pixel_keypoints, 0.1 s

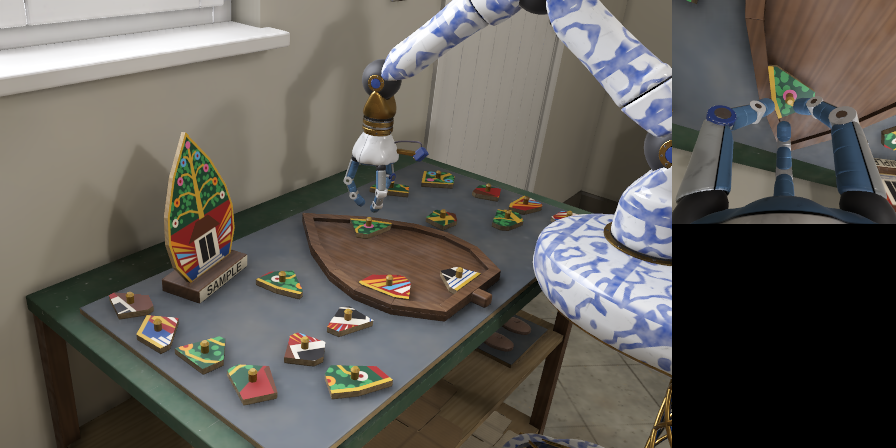R 72 -47 1348, -5 89 45, -70 29 -65, 26, tips 0 -21 146, 18 11 146, -18 10 146. Base. Camera 653, 6 -89 -45

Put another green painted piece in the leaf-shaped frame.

R543371524544448522533456525t500502500i497498499m503498499 B500500500
